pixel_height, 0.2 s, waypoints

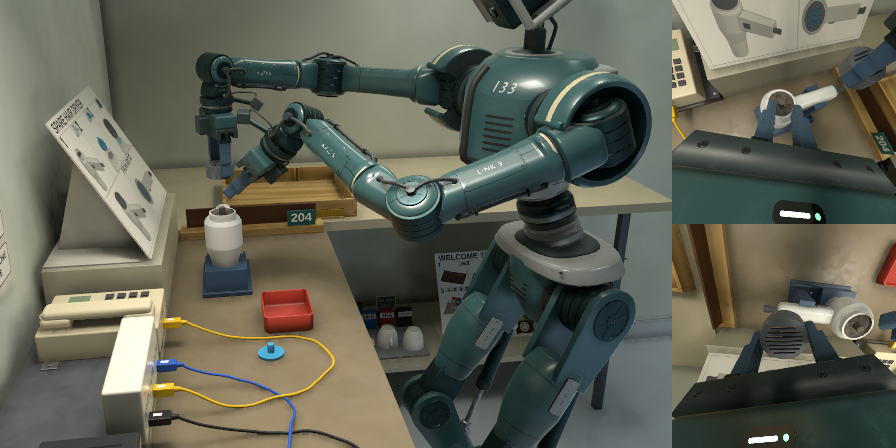R -249 402 1452, -1 100 0, 47 1 -88, 57. L -200 409 1314, -67 70 26, 37 1 93, 22. Base. Camera 623, 0 34 94, 100 0 0

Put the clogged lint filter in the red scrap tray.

R219166220500500500490 L224193201500500500500 B500500500
